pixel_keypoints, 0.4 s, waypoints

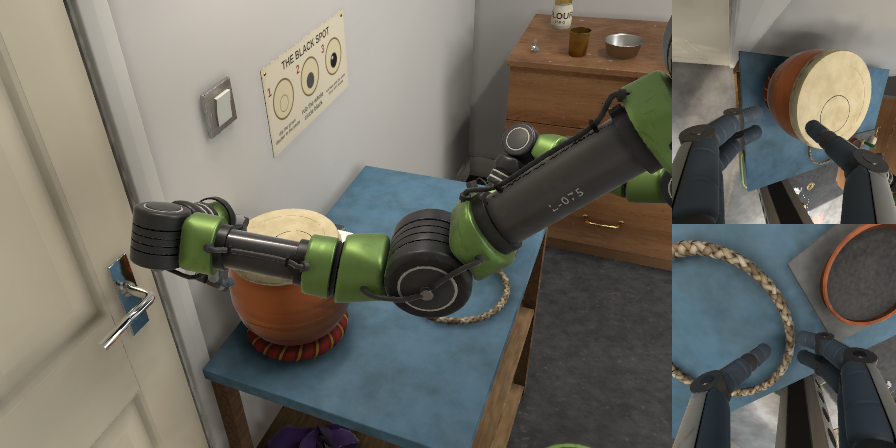R 337 47 1407, 3 83 56, 82 -34 46, 26, tips 0 -22 145, 12 21 146, -12 21 147. L -171 62 1045, 12 47 87, 41 -82 39, 45, tips 0 32 145, 12 -30 146, -12 -31 146. Base. Camera 1684, -8 -81 -58

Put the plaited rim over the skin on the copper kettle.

R657486520643559518659546520t500500500i500500500m500500500 L375504500405532499387578501t500500500i500500500m500501500 B500500500
